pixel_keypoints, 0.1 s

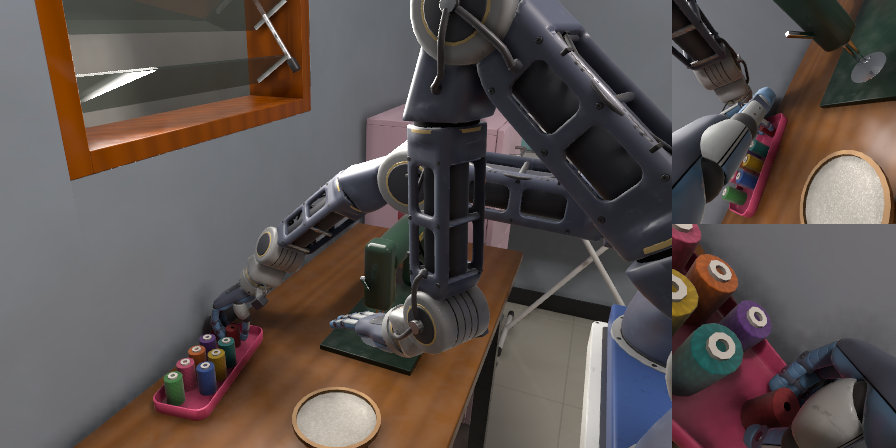R -207 218 1022, 0 93 36, -97 -9 23, 31, tips 13 17 104, 18 60 105, 3 60 105, -10 57 103. L 61 207 756, -10 85 52, 51 50 -70, 25, tips 47 -87 62, 22 -120 81, 3 -129 86, -15 -122 82. Camera 608, 0 -93 -36

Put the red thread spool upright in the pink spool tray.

R391581499410664498382658500t500495500i500507500m500506500r500510500 L553614500549724498530691502t500500500i500500500r500500499
